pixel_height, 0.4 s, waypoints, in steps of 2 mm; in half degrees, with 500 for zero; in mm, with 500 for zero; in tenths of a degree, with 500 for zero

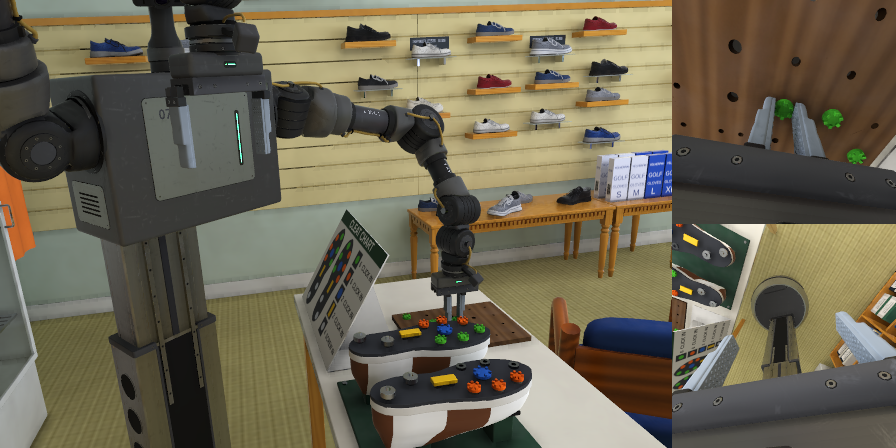R -146 86 661, 0 100 0, -65 0 -76, 110. L 278 616 1208, 0 100 0, -98 0 -20, 21. Base. Camera 1442, -1 28 96, 100 5 0

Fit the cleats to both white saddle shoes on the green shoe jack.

R227150678 L453300437500500500479 B500500500
